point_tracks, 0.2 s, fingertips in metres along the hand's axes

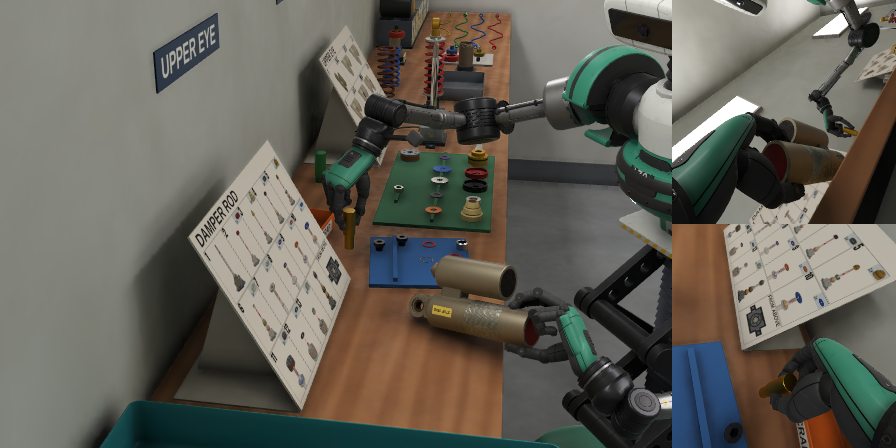R 23 -5 1724, 0 92 40, -77 26 -58, 10, tips 15 29 124, 16 62 125, 7 45 62, -10 42 56, -22 42 51. L 282 155 1417, -88 -9 48, -16 98 -12, 49, tips 16 -10 125, 24 -75 125, 6 -72 124, -10 -43 56, -22 -42 51. Base. Camera 767, 0 -92 -40
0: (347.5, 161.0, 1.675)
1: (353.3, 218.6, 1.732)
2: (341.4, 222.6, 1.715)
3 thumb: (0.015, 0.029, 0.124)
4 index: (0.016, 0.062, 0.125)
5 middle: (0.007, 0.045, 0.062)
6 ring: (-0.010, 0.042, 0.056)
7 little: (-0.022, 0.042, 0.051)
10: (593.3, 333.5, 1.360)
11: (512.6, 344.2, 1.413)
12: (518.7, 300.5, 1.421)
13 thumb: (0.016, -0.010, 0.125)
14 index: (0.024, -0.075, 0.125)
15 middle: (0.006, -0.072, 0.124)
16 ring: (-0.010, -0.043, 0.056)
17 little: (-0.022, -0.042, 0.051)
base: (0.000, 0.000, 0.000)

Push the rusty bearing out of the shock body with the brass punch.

0: (352.2, 159.8, 1.623)
1: (355.9, 219.8, 1.677)
2: (347.7, 222.7, 1.665)
3 thumb: (0.017, 0.046, 0.119)
4 index: (0.018, 0.045, 0.119)
6 ring: (-0.011, 0.042, 0.056)
10: (593.1, 336.5, 1.361)
11: (511.6, 341.5, 1.408)
12: (519.0, 310.2, 1.429)
13 thumb: (0.017, -0.056, 0.112)
14 index: (0.021, -0.053, 0.119)
15 middle: (0.006, -0.058, 0.120)
17 little: (-0.021, -0.041, 0.052)
